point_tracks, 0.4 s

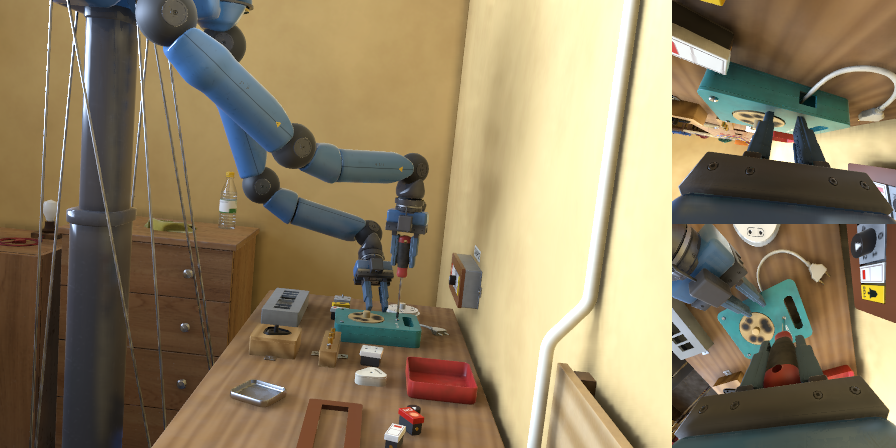R 162 90 1660, -9 99 12, 97 12 -23, 33. L 103 205 1737, 7 80 -59, 98 6 19, 30. Base. Camera 489, 9 -99 -14
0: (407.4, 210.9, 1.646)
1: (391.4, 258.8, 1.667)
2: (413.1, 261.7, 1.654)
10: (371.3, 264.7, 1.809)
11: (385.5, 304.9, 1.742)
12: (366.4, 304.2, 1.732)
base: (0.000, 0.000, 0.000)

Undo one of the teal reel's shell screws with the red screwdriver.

0: (407.0, 214.1, 1.647)
1: (397.8, 262.8, 1.664)
2: (406.0, 263.9, 1.659)
10: (370.9, 265.1, 1.808)
11: (385.2, 305.4, 1.742)
12: (366.2, 304.8, 1.733)
